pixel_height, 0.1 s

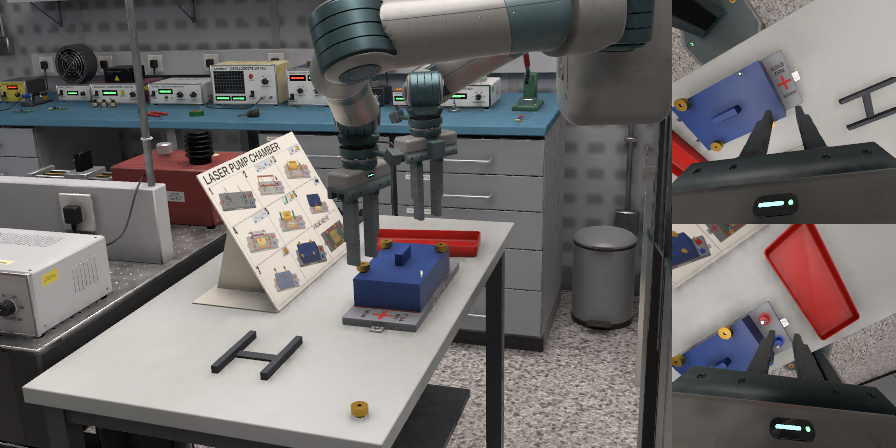R 165 511 1709, 0 100 0, 85 0 52, 33. L 21 509 1455, -1 100 0, -62 0 -78, 42. Base. Camera 633, -2 29 96, 100 5 0

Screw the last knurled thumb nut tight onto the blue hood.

R427211122500500500500 L362268117501434499500 B500500500
